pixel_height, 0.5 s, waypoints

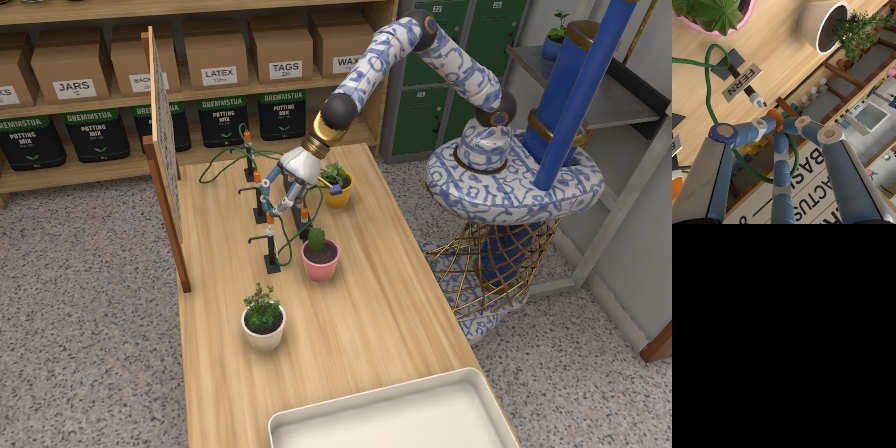R -102 768 796, -55 71 -45, -52 -71 -48, 10, tips 0 -19 147, 9 2 145, -10 2 146. Base. Camera 953, 3 71 70, 100 -5 0

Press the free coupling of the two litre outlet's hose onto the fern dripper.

R270213169507500501490t500500500i491498495m509500496 B500500500
